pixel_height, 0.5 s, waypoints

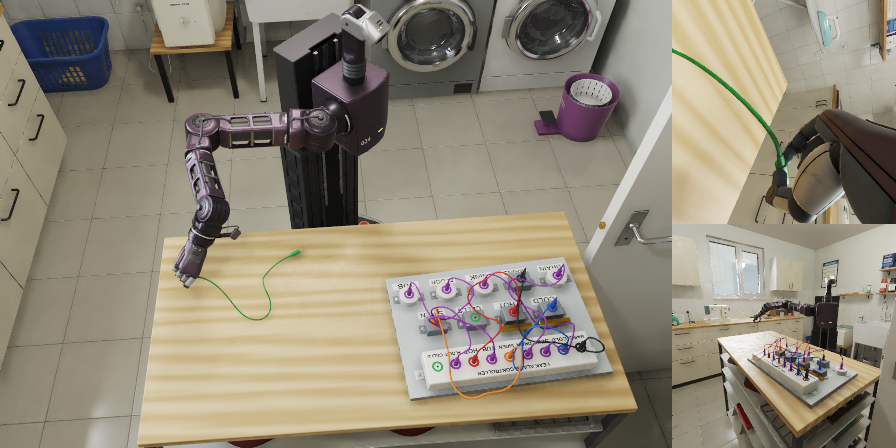R -412 1292 832, -50 87 6, -12 0 -99, 2, tips 15 28 90, 15 48 92, 6 36 54, -8 34 49, -18 33 44. Base. Camera 1427, -2 79 61, 100 3 0

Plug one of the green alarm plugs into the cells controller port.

R224281172498494472498t501509495i502491495m500501498r499502499l500502498 B500500500
